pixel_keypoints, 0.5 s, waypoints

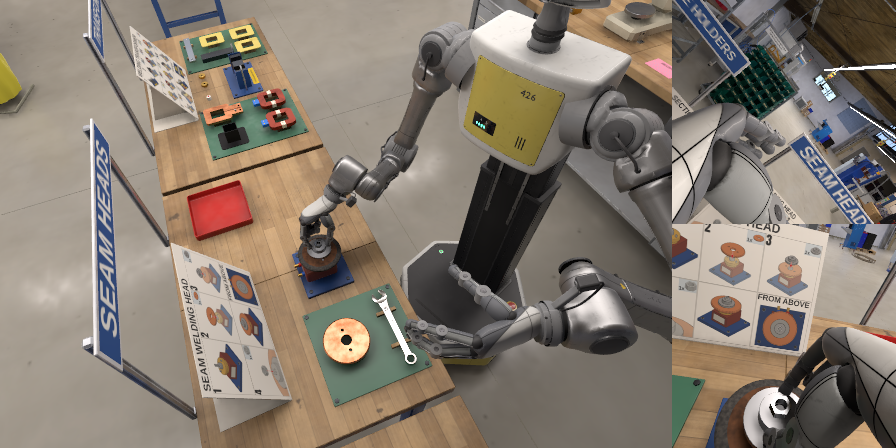R -52 58 1202, 10 85 51, -99 12 -1, 22, tips 14 24 134, 17 75 135, 7 48 68, -11 46 60. L 155 114 638, -77 -46 45, 63 -68 38, 104, tips 9 10 133, 25 -112 135, 7 -113 135, -11 -113 131. Base. Camera 1121, -7 -60 -80

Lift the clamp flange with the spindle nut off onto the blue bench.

R473455481483510482474512482t501520495i502478494m500499500r500499500 L673677500619566500576655500 B500500500
